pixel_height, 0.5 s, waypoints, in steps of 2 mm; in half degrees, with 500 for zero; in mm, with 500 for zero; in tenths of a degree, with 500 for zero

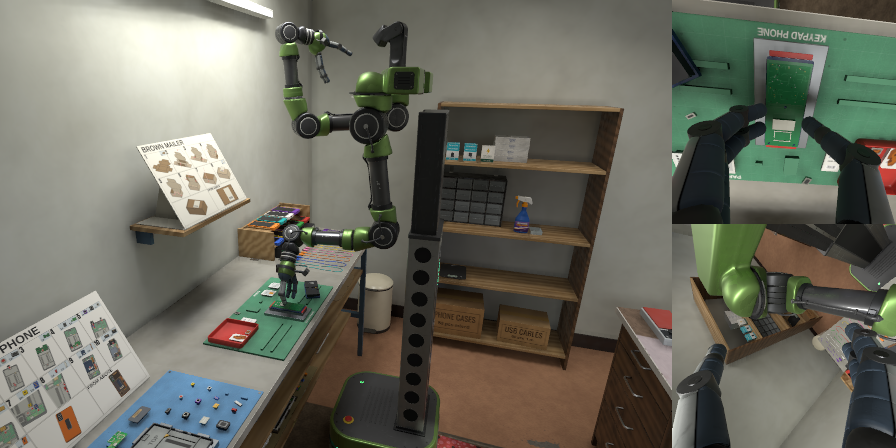R 4 -68 1811, 66 71 25, -62 70 -35, 126, tips 0 -75 146, 12 74 147, -12 74 147. L -169 772 1434, 0 100 0, -29 0 -96, 38, tips 0 28 145, 12 -27 146, -12 -27 147. Base. Camera 1694, 1 31 95, 100 -2 0

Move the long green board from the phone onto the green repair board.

R336065881500500500500 L287301452500500500501t500500500i500500500m500501500 B500500500
